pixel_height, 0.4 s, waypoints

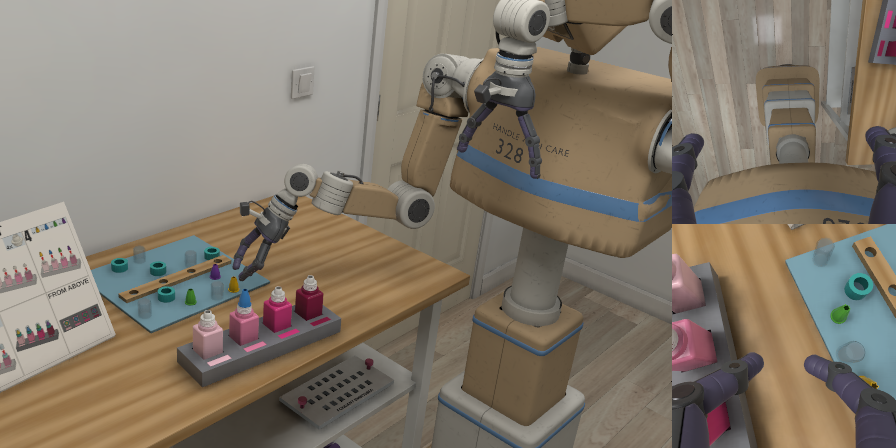R -148 841 1479, -51 84 -20, -35 1 94, 32, tips 0 -25 146, 0 24 147. L 311 464 1257, 0 100 0, -72 0 70, 126, tips 0 75 146, 0 -74 147. Base. Camera 973, 3 44 90, 100 -7 0

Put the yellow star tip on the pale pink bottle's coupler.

R235266069501530500501t500500500i500500500 L497156509 B500500500
